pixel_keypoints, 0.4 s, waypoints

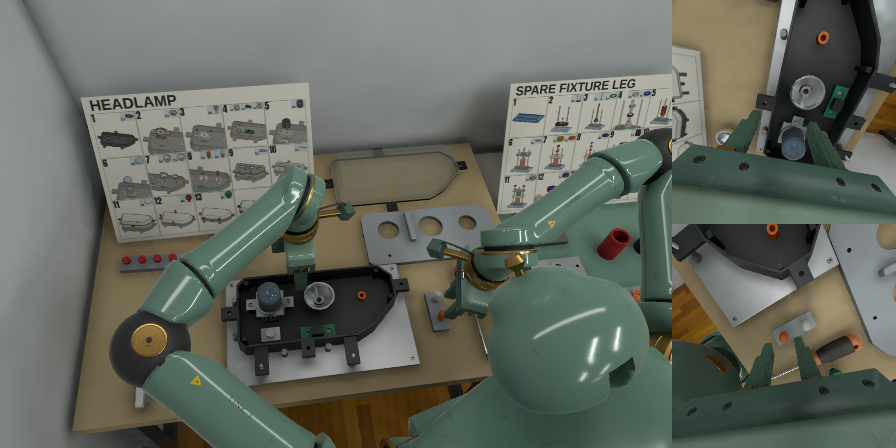R 209 145 908, -21 53 82, 15 -81 56, 30. L -68 78 915, -4 58 82, 14 81 -57, 65. Base. Camera 902, 4 -57 -82

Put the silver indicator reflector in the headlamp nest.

R643573500 L407455542414542539412488537 B500500500
